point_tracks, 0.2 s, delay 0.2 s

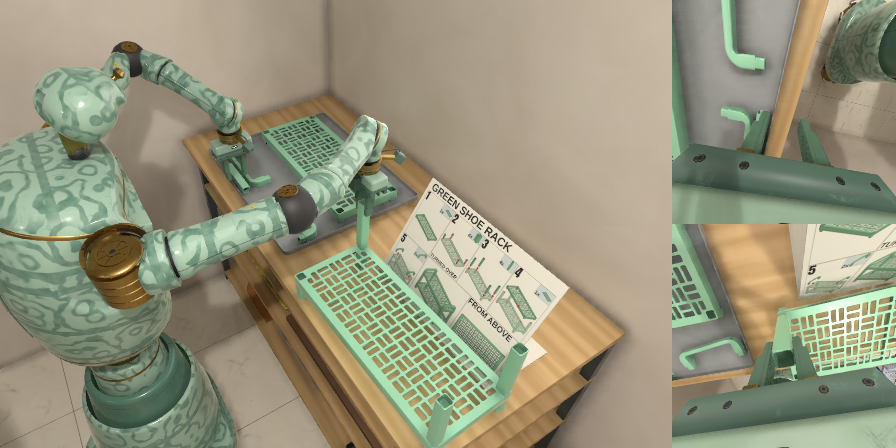R 71 -42 1272, -1 74 67, 55 56 -62, 24. L -298 -152 1515, 0 74 68, -85 36 -39, 40. Base. Camera 1825, -1 -73 -68
0: (365.4, 167.3, 1.191)
1: (358.1, 201.7, 1.285)
2: (368.4, 211.2, 1.258)
10: (229.4, 137.9, 1.434)
11: (225.9, 175.3, 1.504)
12: (244.4, 168.9, 1.527)
base: (0.000, 0.000, 0.000)

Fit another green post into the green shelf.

0: (365.5, 169.5, 1.195)
1: (361.0, 206.2, 1.281)
2: (365.6, 210.5, 1.269)
